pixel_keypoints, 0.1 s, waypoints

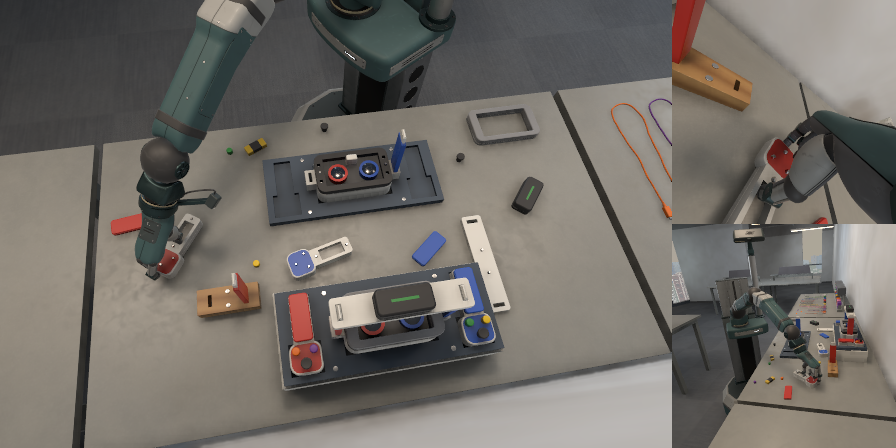R -343 69 828, -14 36 92, -39 84 -38, 44, tips 15 6 124, 15 86 125, 7 44 71. Base. Camera 826, 3 -39 -92

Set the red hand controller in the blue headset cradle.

R330525505340534497331568503t500504500i501495500m500500500 B499500500
